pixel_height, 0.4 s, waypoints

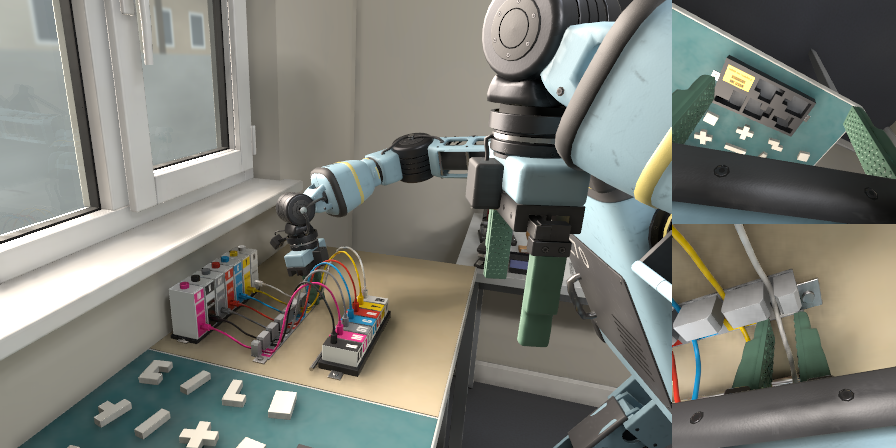R -39 504 1012, 22 97 -8, 40 -2 92, 19. L 152 185 382, -1 100 0, -7 0 -100, 110. Base. Camera 526, 0 31 95, 100 -1 0

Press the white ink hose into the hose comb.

R313293025500500500510 L512292341 B500500500
